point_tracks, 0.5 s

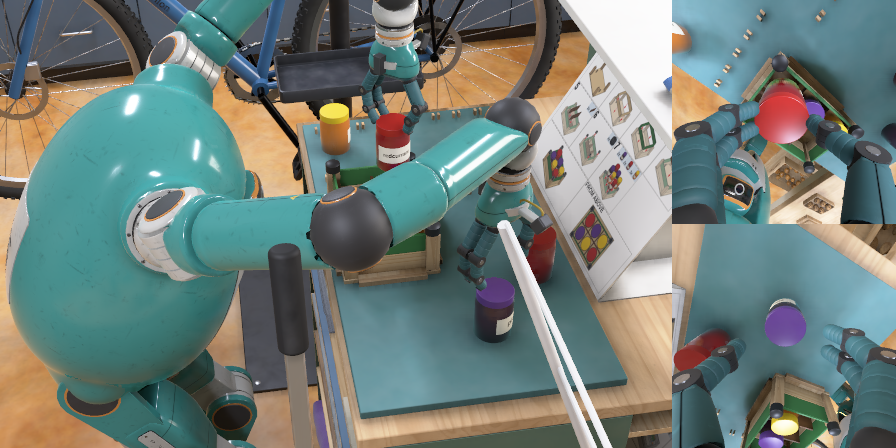R 235 56 1384, 3 79 62, -80 39 -46, 77, tips 0 -48 145, 12 46 146, -12 46 146. L 96 -174 1594, 3 79 61, 71 41 -57, 45, tips 0 31 145, 12 -31 146, -12 -32 146. Base. Camera 1935, -4 -79 -62
0: (504.6, 195.2, 1.310)
1: (521.9, 248.5, 1.407)
2: (473.7, 276.2, 1.362)
3: (0.000, -0.048, 0.145)
4: (0.012, 0.046, 0.146)
5: (-0.012, 0.046, 0.146)
10: (393.4, 53.3, 1.521)
11: (407.9, 125.2, 1.575)
12: (378.6, 111.4, 1.613)
13: (0.000, 0.031, 0.145)
14: (0.012, -0.031, 0.146)
15: (-0.012, -0.032, 0.146)
base: (0.000, 0.000, 0.000)

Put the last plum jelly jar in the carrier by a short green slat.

0: (504.3, 195.1, 1.310)
1: (521.9, 248.3, 1.407)
2: (473.4, 276.1, 1.362)
3: (0.000, -0.047, 0.145)
4: (0.012, 0.047, 0.146)
10: (393.5, 65.4, 1.534)
11: (404.6, 134.7, 1.593)
12: (382.0, 123.8, 1.622)
13: (0.000, 0.001, 0.134)
14: (0.012, -0.008, 0.139)
15: (-0.012, -0.008, 0.139)
